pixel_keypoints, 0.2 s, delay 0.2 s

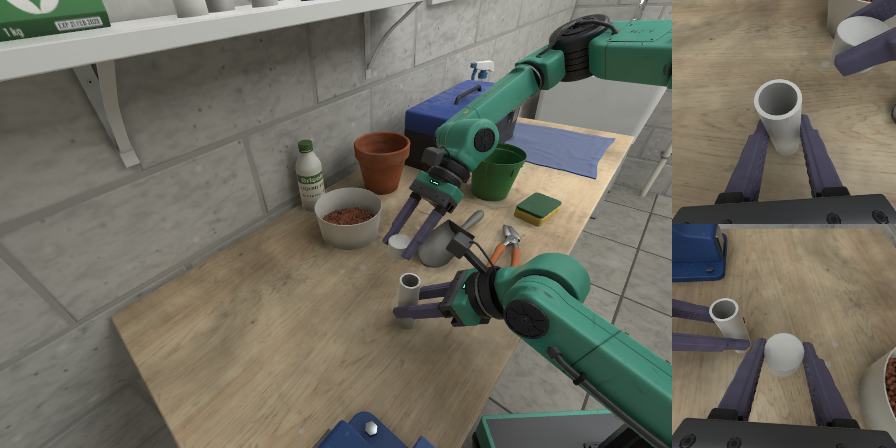R 115 40 577, -55 83 10, -57 -46 68, 40. L 122 139 545, -58 29 76, 56 -54 63, 31. Camera 500, -8 -79 -61

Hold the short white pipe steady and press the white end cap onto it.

R606434443590538425564522407 L630606500574605494563630506
